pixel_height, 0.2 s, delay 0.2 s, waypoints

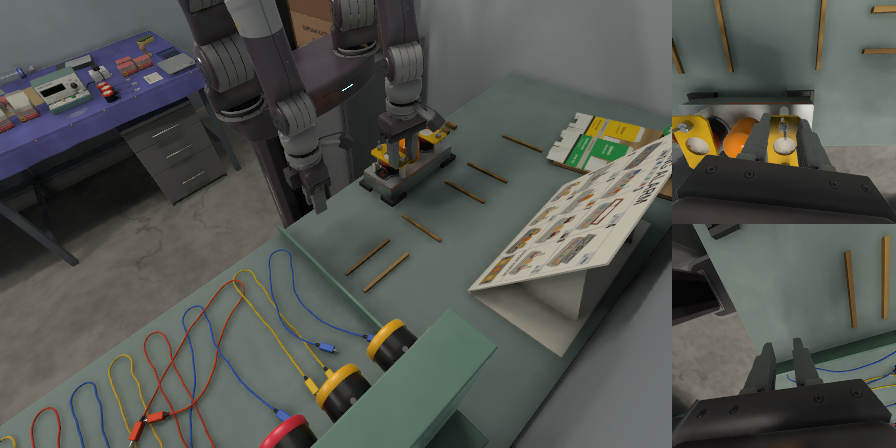R -112 518 514, 0 100 0, 53 0 -85, 27. L 92 509 630, 1 100 0, -88 1 -47, 37. Base. Camera 618, -10 75 65, 99 13 0

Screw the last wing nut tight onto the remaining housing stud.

R315202100500500500500 L401156110500467500500 B500500500
